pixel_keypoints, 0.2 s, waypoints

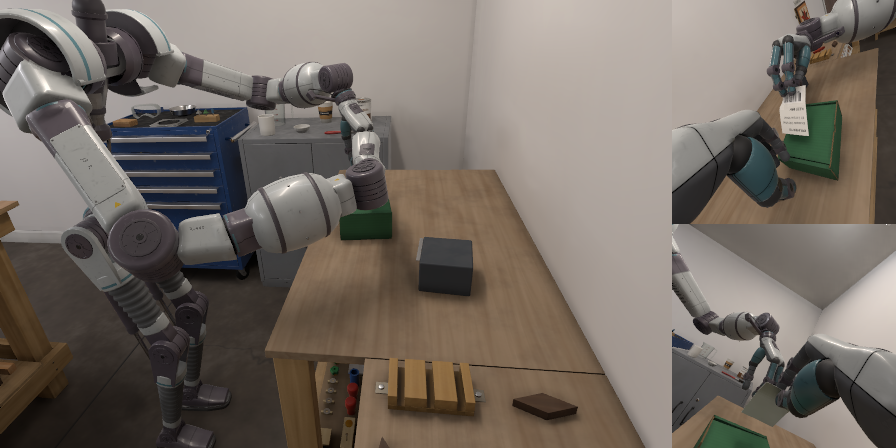R 78 -167 1115, 12 13 98, 7 -99 13, 0, tips 22 50 153, 30 66 154, 5 67 154. L 66 -204 1283, 5 89 45, -62 -32 71, 30, tips 21 -33 153, 30 -83 154, 6 -83 155. Base. Camera 559, -6 -89 -45

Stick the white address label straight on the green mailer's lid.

R528383508527410507527399508t501507497i500494498m500498499 L519341500516398498525402503t500500500i500499500m500499500 B500500500
